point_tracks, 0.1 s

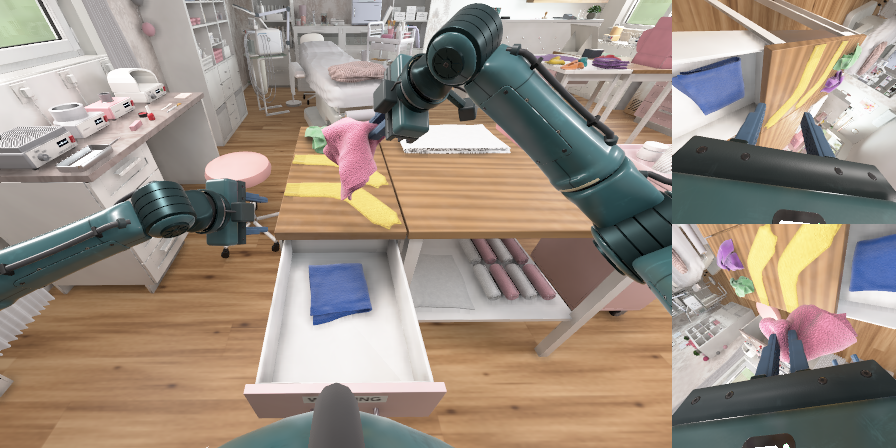R 74 -176 491, -32 9 94, 1 100 -10, 13. L -156 -19 553, 35 0 94, -1 -100 0, 50. Base. Head 0 40. Camera 1281, 0 -77 -64
0: (414.2, 90.8, 0.378)
1: (374.9, 118.7, 0.493)
2: (375.4, 136.2, 0.490)
10: (215.0, 211.3, 0.441)
11: (259.4, 196.7, 0.554)
12: (259.8, 230.6, 0.553)
base: (0.000, 0.000, 0.000)
head: (0.002, 0.700)

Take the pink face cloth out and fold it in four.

0: (414.2, 89.7, 0.378)
1: (375.0, 118.8, 0.493)
2: (375.3, 133.3, 0.490)
10: (214.9, 211.2, 0.441)
11: (259.3, 196.7, 0.553)
12: (259.8, 230.5, 0.553)
